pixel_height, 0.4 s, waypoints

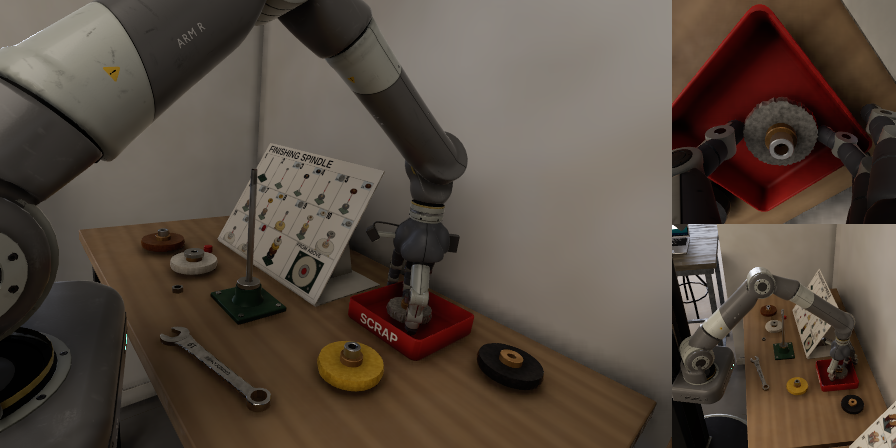R 180 345 671, 0 100 0, 10 0 100, 82, tips 0 -57 176, 30 95 176, 0 48 178, -30 99 175. Camera 374, 3 28 96, 99 -11 0

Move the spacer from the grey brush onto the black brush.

R409303033501500500527t500489500i500522488m500515500r500517489
